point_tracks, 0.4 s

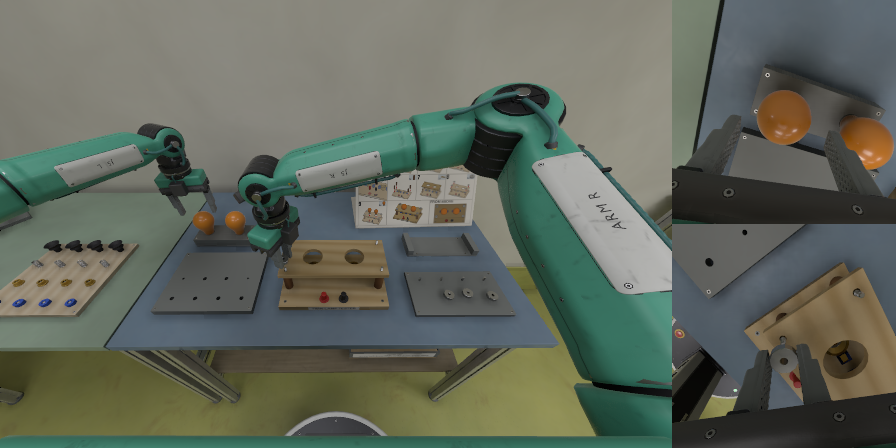R -124 80 529, 0 74 67, 41 -61 68, 24. L -417 -44 676, 0 74 67, 99 -11 12, 79. Base. Head 0 42. Camera 552, 0 -74 -67
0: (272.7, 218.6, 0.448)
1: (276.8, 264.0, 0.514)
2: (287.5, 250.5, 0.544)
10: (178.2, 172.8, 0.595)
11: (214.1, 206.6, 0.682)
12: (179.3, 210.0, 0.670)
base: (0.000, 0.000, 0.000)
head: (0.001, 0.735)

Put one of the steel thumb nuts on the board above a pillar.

0: (274.7, 226.8, 0.464)
1: (280.6, 267.2, 0.535)
2: (286.6, 258.8, 0.554)
10: (178.4, 172.8, 0.596)
11: (214.2, 206.6, 0.682)
12: (179.4, 209.9, 0.670)
head: (-0.002, 0.734)
